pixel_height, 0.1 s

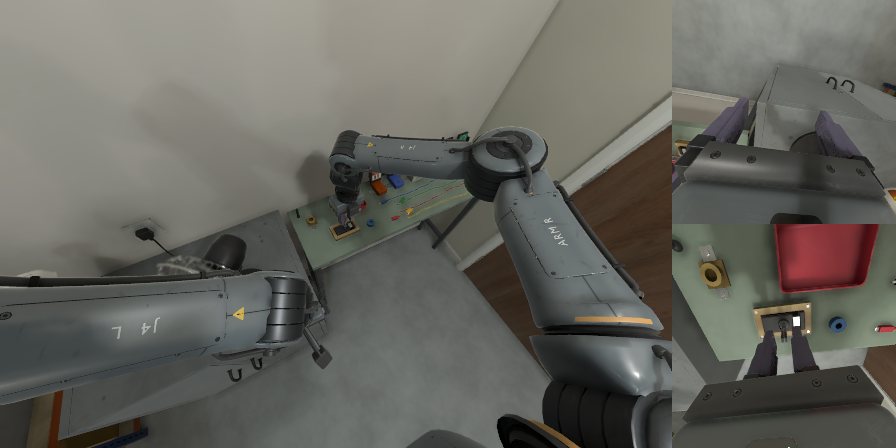R 32 634 408, 0 100 0, 87 0 49, 24. L -75 575 74, 0 100 0, -90 0 -44, 94. Camera 711, 0 85 52, 100 0 0

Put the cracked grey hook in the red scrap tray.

R344219067500506500500 L303322136
